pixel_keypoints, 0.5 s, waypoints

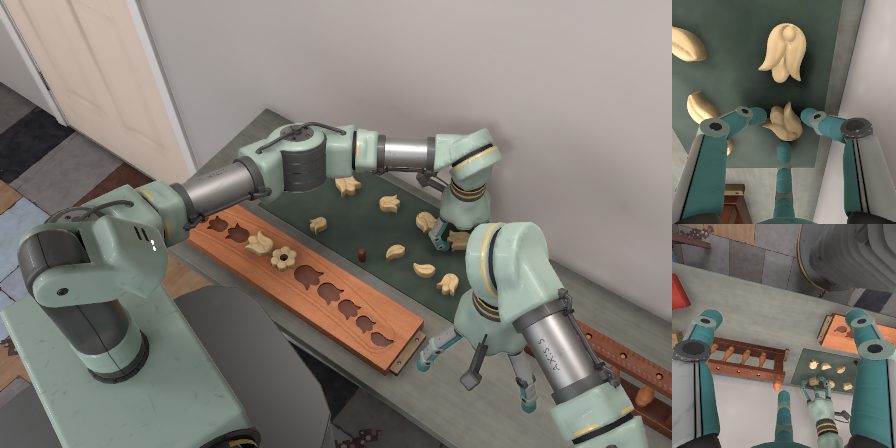R 198 176 946, 7 58 81, -57 -64 51, 142, tips 0 -82 147, 71 41 147, -71 41 147. L 234 27 1332, 7 58 81, 15 -81 57, 46, tips 0 31 147, 27 -16 147, -27 -15 146. Base. Camera 1134, -7 -58 -81

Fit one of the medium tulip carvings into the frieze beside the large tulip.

R657631500 L628463500624508495622534506t500489500i492505500m508504501 B500500500
